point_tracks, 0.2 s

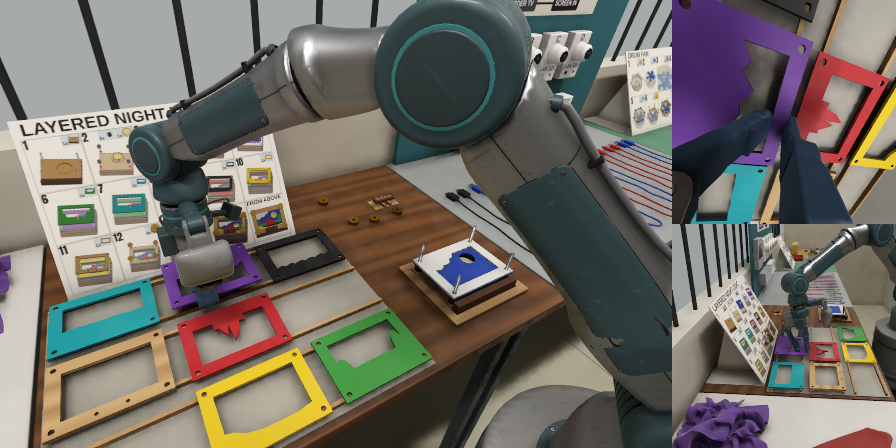R -212 119 615, 4 89 46, 49 39 -78, 17. Base. Camera 503, 5 -81 -59
0: (190.3, 231.7, 0.560)
1: (203.8, 289.8, 0.630)
2: (208.7, 301.8, 0.601)
base: (0.000, 0.000, 0.000)

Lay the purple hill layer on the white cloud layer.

0: (196.9, 211.4, 0.545)
1: (210.8, 275.9, 0.608)
2: (212.8, 282.4, 0.592)
